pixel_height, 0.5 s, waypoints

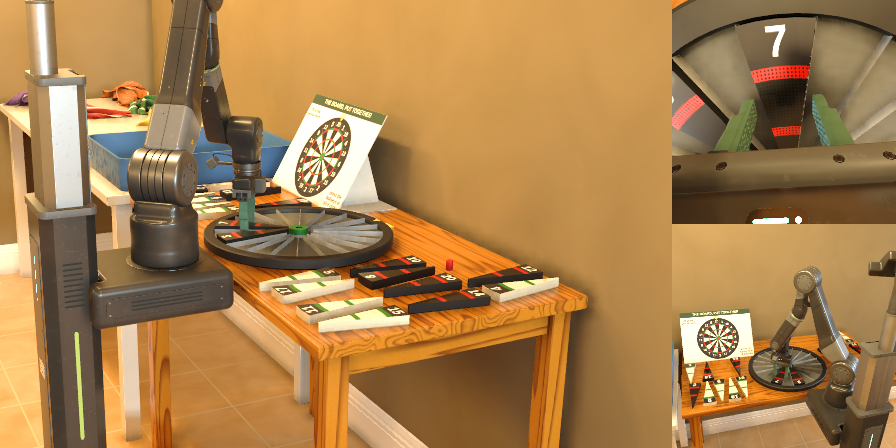R -206 658 2300, 0 100 0, 14 0 99, 55. Base. Camera 700, 1 28 96, 100 -2 0

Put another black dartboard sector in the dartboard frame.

R241205073500495501500 B500500500
